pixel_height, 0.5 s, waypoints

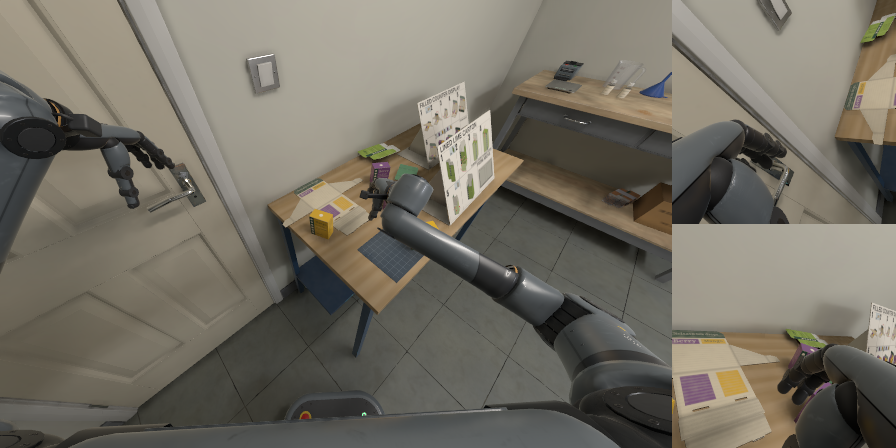R 111 474 499, -22 96 19, 13 -17 98, 67, tips 16 5 124, 27 89 125, 6 89 124, -16 89 121. L -365 270 354, 0 100 0, 4 0 -100, 96, tips 17 13 122, 29 -106 123, 6 -107 125, -18 -107 121. Base. Camera 639, 0 75 66, 100 0 0

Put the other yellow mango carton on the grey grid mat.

R318205135496538473502t500499500i500500500m500501500r500499500 L148179369500500500500 B500500500
